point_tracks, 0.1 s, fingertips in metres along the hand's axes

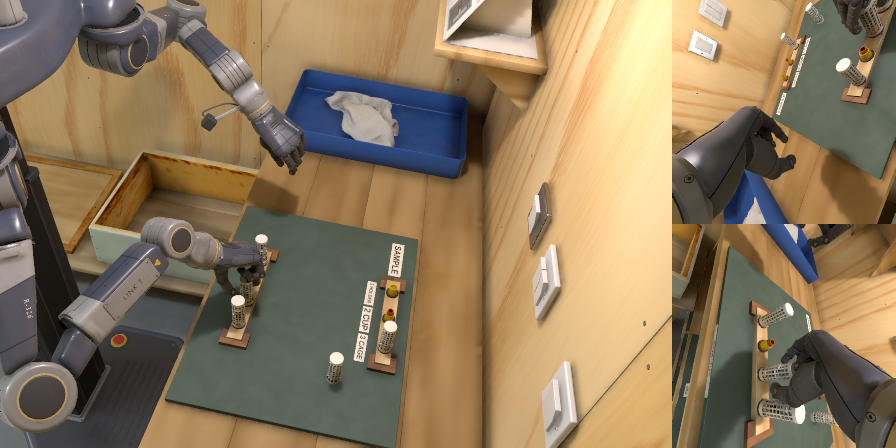R -180 124 1152, 17 80 58, 66 -53 54, 23, tips 15 22 124, 15 73 126, 6 46 70, -10 40 66, -22 39 60. L -111 -128 1286, 13 51 85, -73 -53 43, 11, tips 15 -29 124, 15 -65 125, 7 -43 74, -9 -40 66, -22 -39 60. Base. Camera 996, 10 -70 -71
0: (227.7, 238.0, 1.083)
1: (236.2, 291.7, 1.141)
2: (252.2, 279.1, 1.164)
3 thumb: (0.015, 0.022, 0.124)
4 index: (0.015, 0.073, 0.126)
5 middle: (0.006, 0.046, 0.070)
6 ring: (-0.010, 0.040, 0.066)
7 little: (-0.022, 0.039, 0.060)
10: (272.9, 130.2, 1.184)
11: (280.1, 161.8, 1.293)
12: (289.7, 168.7, 1.280)
13 thumb: (0.015, -0.029, 0.124)
14 index: (0.015, -0.065, 0.125)
15 middle: (0.007, -0.043, 0.074)
16 ring: (-0.009, -0.040, 0.066)
17 little: (-0.022, -0.039, 0.060)
base: (0.000, 0.000, 0.000)

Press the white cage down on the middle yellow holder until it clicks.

0: (227.6, 244.9, 1.093)
1: (234.0, 298.5, 1.149)
2: (249.5, 286.7, 1.172)
3 thumb: (0.015, 0.021, 0.124)
4 index: (0.015, 0.072, 0.126)
5 middle: (0.007, 0.044, 0.074)
7 little: (-0.021, 0.039, 0.059)
10: (273.2, 130.5, 1.183)
11: (280.4, 162.0, 1.292)
12: (290.0, 168.9, 1.279)
15 middle: (0.007, -0.044, 0.074)
17 little: (-0.021, -0.040, 0.059)
base: (0.000, 0.000, -0.001)
